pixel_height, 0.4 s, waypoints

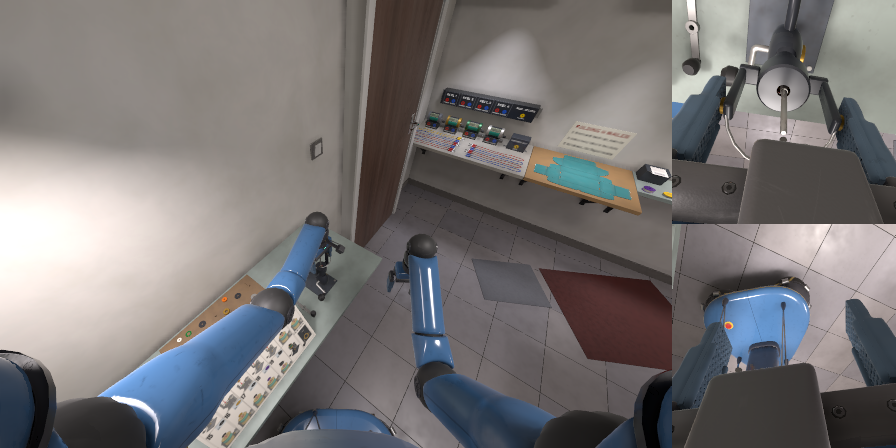R 235 728 392, 0 100 0, 100 0 -2, 94. L -62 776 531, 0 100 0, 60 0 80, 89. Base. Camera 962, 0 73 69, 100 0 0

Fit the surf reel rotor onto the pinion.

R403286233 L320262176500500500481 B500500500
